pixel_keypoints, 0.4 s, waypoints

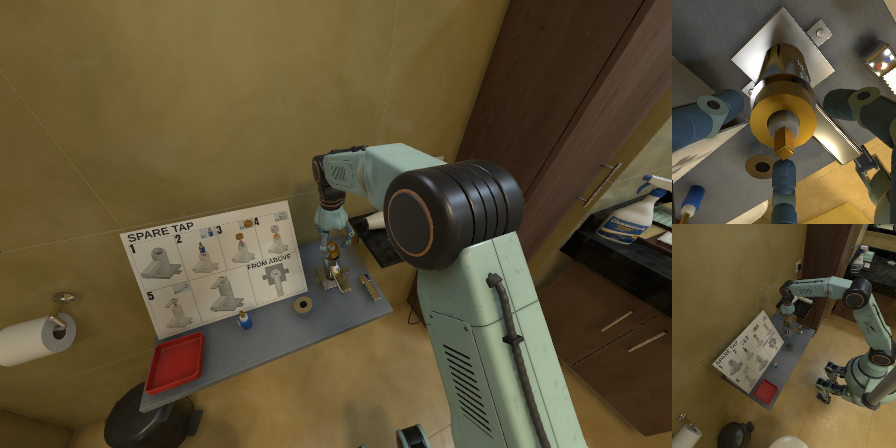R -14 66 693, 0 79 62, 64 47 -60, 59, tips 0 -38 146, 32 19 147, -32 19 146. Camera 632, 0 -78 -63

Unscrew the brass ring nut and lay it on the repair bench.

R494491516489529507501544525t500502500i500500500m501499500
